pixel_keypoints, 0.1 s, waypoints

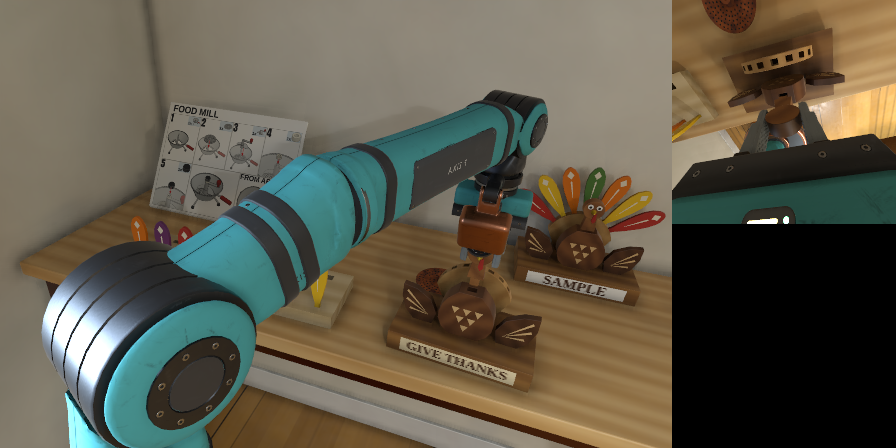R 240 52 771, -3 88 48, 92 22 -34, 41. Camera 606, 4 -88 -48

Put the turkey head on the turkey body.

R654456507626547504657558509
